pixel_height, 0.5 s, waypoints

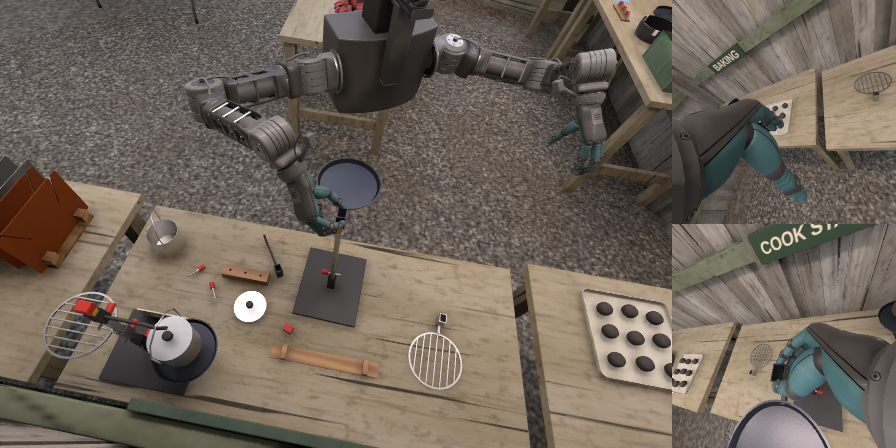R 51 642 433, 79 60 12, -16 40 -90, 25, tips 16 28 124, 25 65 125, 6 72 124, -10 43 56. L 672 645 659, 0 100 0, -33 0 94, 96, tips 15 12 123, 21 -106 124, 4 -106 125, -13 -107 122. Base. Camera 1063, 6 84 54, 100 -7 0

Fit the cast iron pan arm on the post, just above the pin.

R338217410502500500485t513538482i497482494m499484494r500499501 L564154418 B500500500
